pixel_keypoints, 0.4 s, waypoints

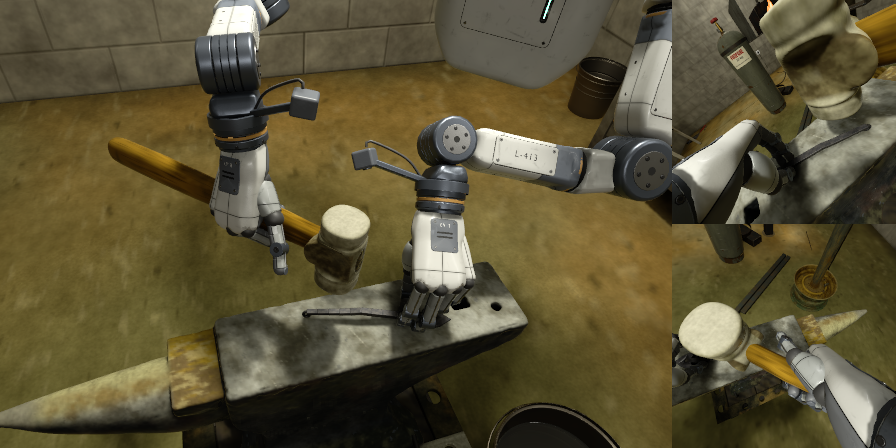R -63 15 623, 43 45 78, -44 86 -26, 0, tips 64 97 78, 21 32 77, 5 30 63, -12 29 57, -27 33 62. L 93 115 631, -19 78 59, -8 -62 78, 6, tips 15 -36 124, 23 -57 125, 6 -57 125, -10 -41 59, -21 -40 54. Camera 539, 6 -70 -71

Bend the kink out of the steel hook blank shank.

R385430486448497485441517484t500499501i501498490m501504494r500503495l500501497 L599527503569623499572640506t500494498i500503499m500504499r499499498l500499497
